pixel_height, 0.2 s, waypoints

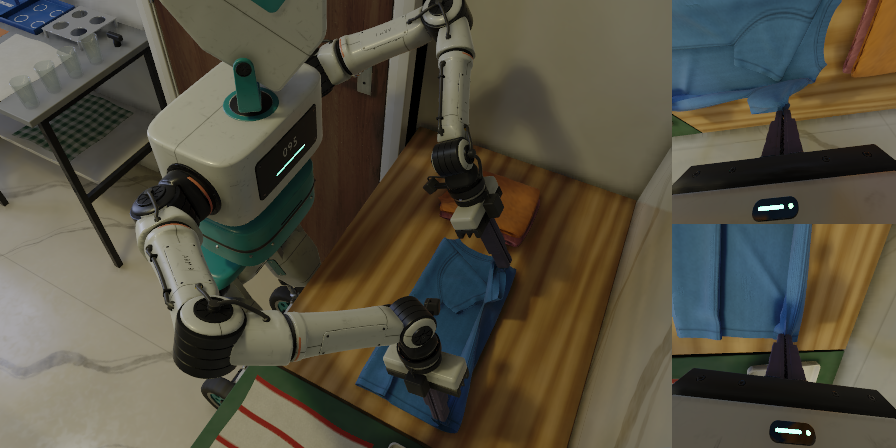R 182 961 366, 29 94 -17, 82 -33 -46, 2. L 334 884 647, 49 83 -28, 49 1 87, 2. Base. Camera 1013, 0 77 64, 100 1 0

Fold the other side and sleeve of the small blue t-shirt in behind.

R435409051498500496498 L492256123500500500503 B500500500
